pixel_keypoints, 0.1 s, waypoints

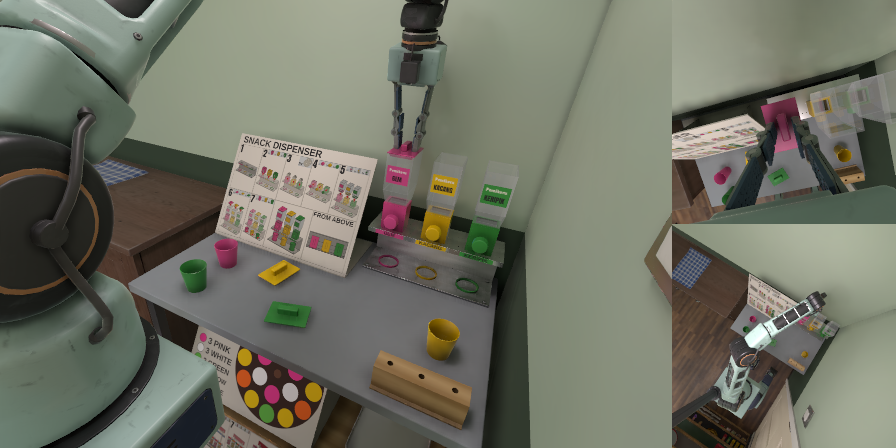R 156 -185 722, 2 79 61, 89 26 -37, 28. Base. Camera 506, 5 -88 -48

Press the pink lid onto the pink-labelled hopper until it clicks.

R577281494559366496581371496 B500500500
